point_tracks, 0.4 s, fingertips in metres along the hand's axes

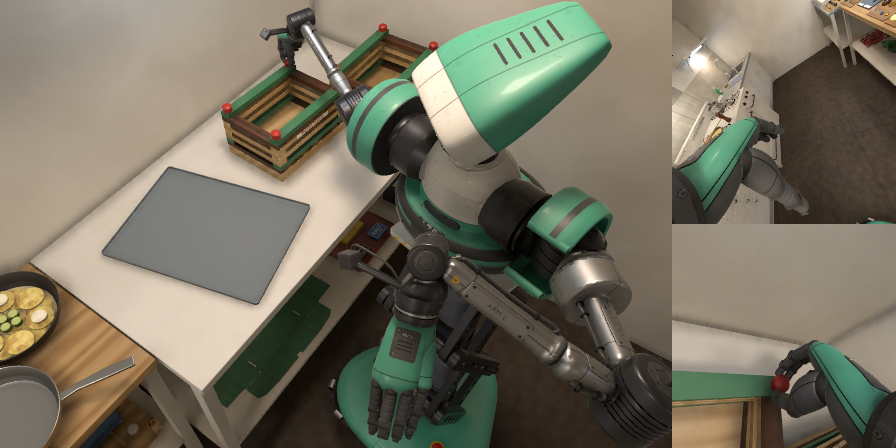R -146 -504 1797, 3 63 77, -40 -70 59, 19, tips 15 30 124, 24 64 125, 6 65 125, -10 40 60, -21 40 54. L 76 238 828, 4 64 77, 33 -73 59, 96, tips 15 12 123, 21 -106 124, 4 -106 125, -13 -107 122, -28 -104 102. Base. Camera 1244, -3 -63 -77
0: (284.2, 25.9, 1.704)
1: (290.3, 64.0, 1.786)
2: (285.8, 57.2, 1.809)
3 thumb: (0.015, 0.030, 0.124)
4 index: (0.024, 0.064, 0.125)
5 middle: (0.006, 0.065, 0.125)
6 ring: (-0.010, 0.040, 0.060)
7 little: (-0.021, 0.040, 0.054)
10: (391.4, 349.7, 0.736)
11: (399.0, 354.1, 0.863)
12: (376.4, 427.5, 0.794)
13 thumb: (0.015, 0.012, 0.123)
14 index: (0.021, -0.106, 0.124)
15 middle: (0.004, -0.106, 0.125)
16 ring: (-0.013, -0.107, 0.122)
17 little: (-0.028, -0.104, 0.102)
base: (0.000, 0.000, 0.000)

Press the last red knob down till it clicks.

0: (284.4, 26.1, 1.704)
1: (290.6, 64.4, 1.785)
2: (285.7, 57.1, 1.809)
3 thumb: (0.015, 0.028, 0.124)
4 index: (0.024, 0.066, 0.125)
5 middle: (0.006, 0.066, 0.125)
6 ring: (-0.010, 0.040, 0.061)
10: (391.8, 350.3, 0.736)
11: (399.3, 354.7, 0.863)
12: (376.7, 428.1, 0.794)
